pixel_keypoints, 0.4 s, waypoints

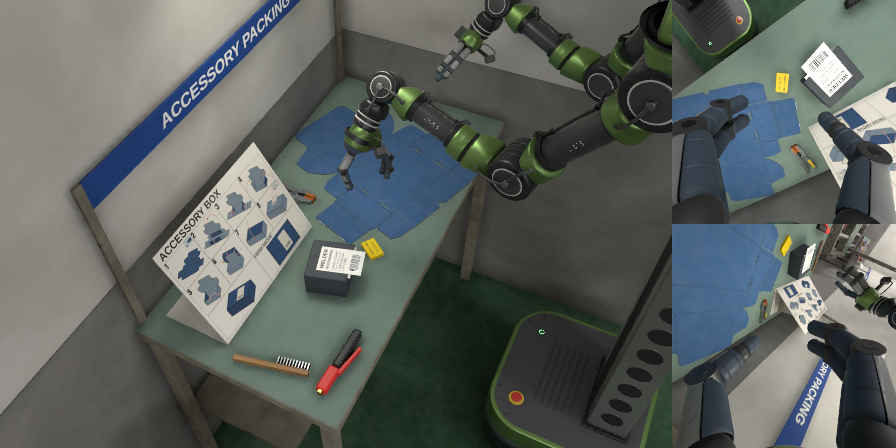R 289 -409 1830, -66 75 2, 0 2 -100, 51, tips 0 -35 145, 12 34 147, -12 34 147. L 75 -112 1624, 12 75 66, -90 36 -25, 77, tips 0 48 146, 12 -46 147, -12 -46 147. Base. Camera 2259, -5 -65 -76

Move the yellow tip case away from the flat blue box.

R629272543599323544604317541t500499500i500500500m500500500 L526416550515482549545463547t500500500i500500500m500500500 B500500500
